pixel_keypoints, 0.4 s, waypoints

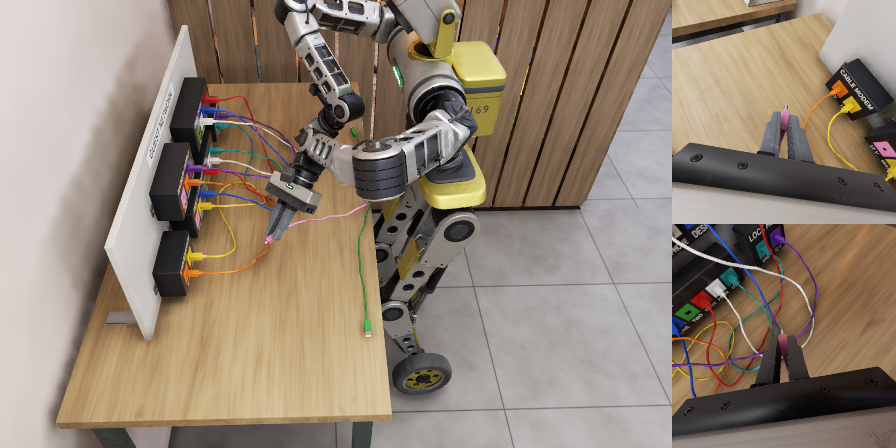R -92 -234 1509, -58 21 78, 56 -59 58, 11. L -134 18 1217, -45 89 12, -78 -45 44, 11. Base. Camera 1039, 0 -70 -72

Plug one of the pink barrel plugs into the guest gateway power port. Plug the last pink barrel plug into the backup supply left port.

R493368449460402443462396441 L457442477424506485429514487 B500500500
